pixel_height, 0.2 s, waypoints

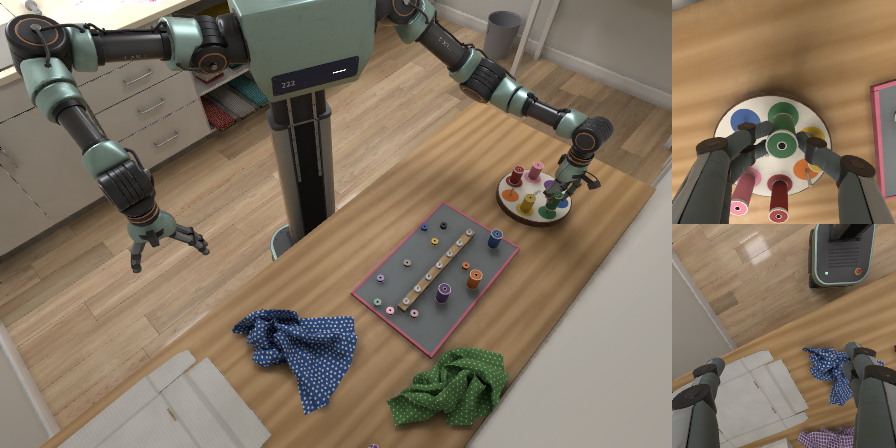R -392 785 516, 0 100 0, 93 0 36, 126, tips 0 -75 146, 12 74 147, -12 74 147. L 607 956 814, 0 100 1, -89 1 -45, 22, tips 0 20 145, 12 -19 146, -12 -20 147. Base. Camera 1056, -3 80 61, 100 3 0

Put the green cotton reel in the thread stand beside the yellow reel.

R170256272500500500500 L553199084500500500485t500487496i500510497m500512496 B500500500
